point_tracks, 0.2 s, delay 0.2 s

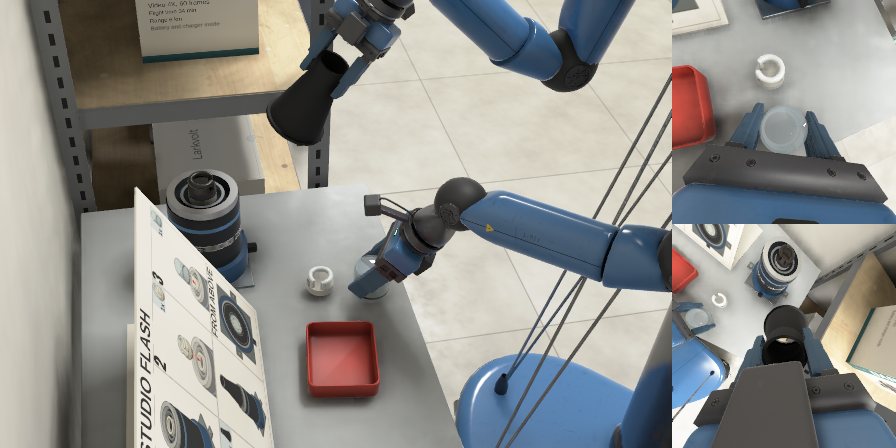R -16 -219 1339, -57 67 48, -73 -68 8, 52. L 46 78 1408, -57 47 67, 32 -62 71, 56. Camera 1029, 3 -74 -67
0: (371.8, 11.6, 1.281)
1: (341.8, 91.2, 1.336)
2: (306.1, 58.6, 1.341)
10: (413.6, 237.5, 1.327)
11: (372.0, 257.3, 1.435)
12: (357.5, 289.7, 1.381)

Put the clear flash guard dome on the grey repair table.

0: (372.0, 11.3, 1.281)
1: (339.6, 88.9, 1.336)
2: (308.5, 60.3, 1.341)
10: (413.9, 238.5, 1.328)
11: (374.1, 254.4, 1.442)
12: (355.9, 294.5, 1.375)
